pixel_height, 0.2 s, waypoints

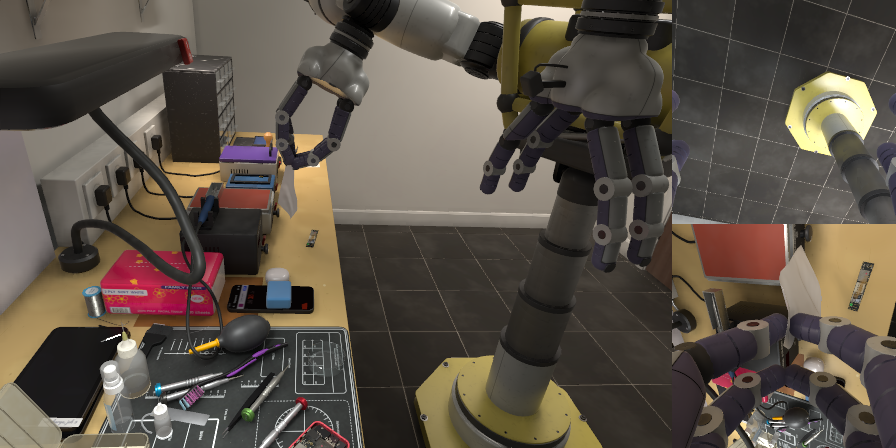R -73 306 910, -42 90 -15, 90 43 2, 0, tips 29 -6 235, 29 17 235, -29 10 235, -29 -9 234. L 335 258 577, 0 100 0, -31 0 95, 202, tips 29 117 235, 29 -117 234, -29 -117 234, -29 117 234. Camera 521, 3 46 89, 100 -6 0

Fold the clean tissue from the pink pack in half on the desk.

R296146214502501499500t500522488i500467484m500468483r500530483 L554210264500500500500
